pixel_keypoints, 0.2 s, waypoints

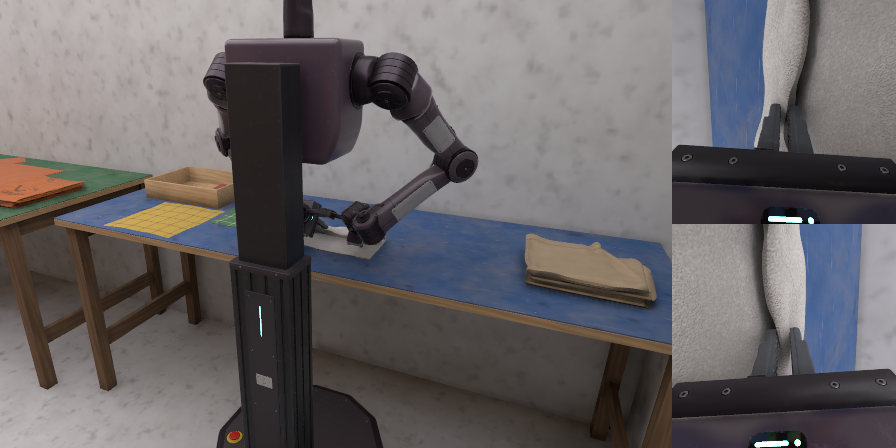R 80 37 1472, 12 29 95, 25 -93 25, 12. L -42 17 1524, 49 36 79, -26 93 -26, 7. Base. Camera 576, 0 -94 -35

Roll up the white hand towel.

R521501497522527496525506499 L466487498485516497488497500 B500500500
